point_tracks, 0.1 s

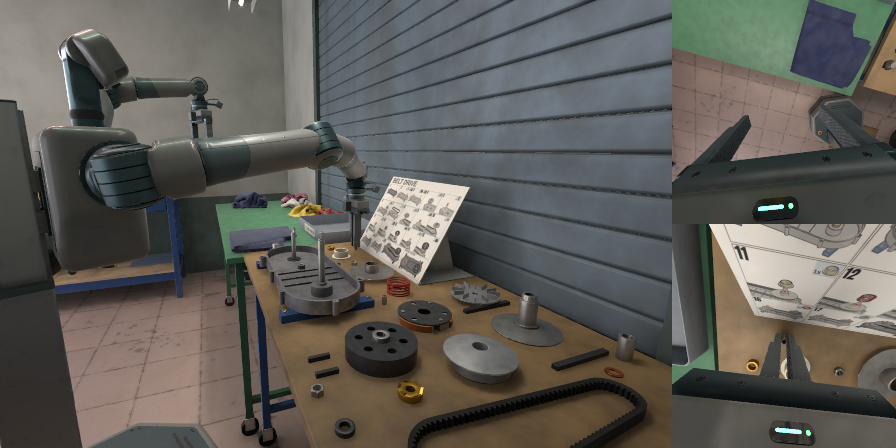R 71 70 1253, 0 98 21, 35 20 -91, 11. L -570 -313 1472, 1 98 21, 69 15 -71, 128. Base. Camera 1188, -1 -98 -21
0: (354.8, 209.8, 1.228)
1: (352.8, 241.1, 1.267)
2: (356.2, 243.2, 1.239)
10: (199.9, 121.1, 1.447)
11: (209.8, 150.1, 1.420)
12: (195.5, 150.1, 1.525)
base: (0.000, 0.000, 0.000)

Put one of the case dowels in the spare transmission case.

0: (352.1, 196.5, 1.211)
1: (350.8, 228.9, 1.245)
2: (353.0, 230.1, 1.227)
10: (199.8, 121.0, 1.447)
11: (209.7, 150.0, 1.420)
12: (195.4, 150.1, 1.524)
